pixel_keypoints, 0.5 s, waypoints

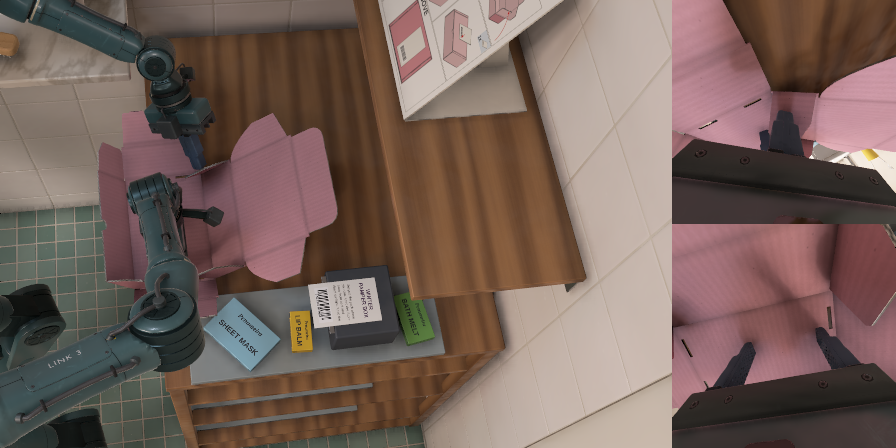R -277 36 1471, 3 38 92, 18 91 -38, 85. L -249 -113 1496, 24 78 59, 89 7 -45, 0. Base. Camera 2156, 11 -40 -91

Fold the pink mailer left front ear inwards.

R330495507341493506348574507 L320286467343369481337361482 B500500500
